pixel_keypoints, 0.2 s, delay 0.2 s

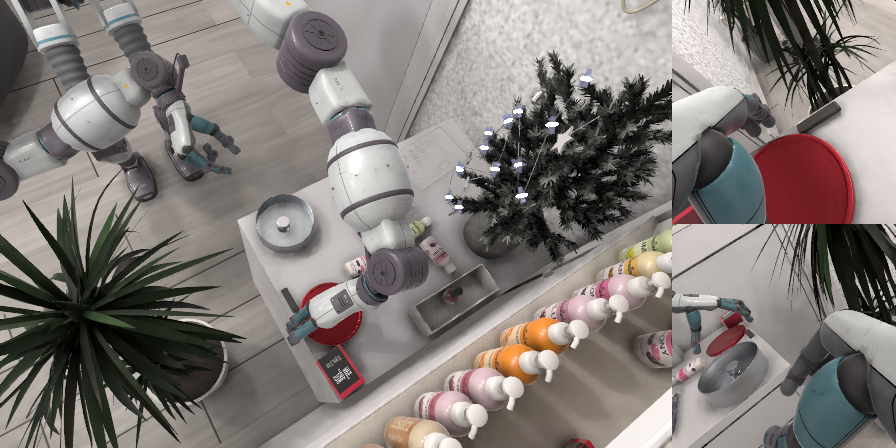R -258 -156 994, 78 42 47, -23 88 -40, 21, tips 21 29 153, 22 87 155, 9 54 93. L -16 194 914, -6 36 93, 86 -45 23, 119, tips 21 32 141, 30 -147 142, 5 -148 143. Camera 932, 11 -39 -91

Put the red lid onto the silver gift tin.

R345363500395389501388414499t500500500i500500500m500500500 L493618518517609515463655516t500500500i500500500m500500500
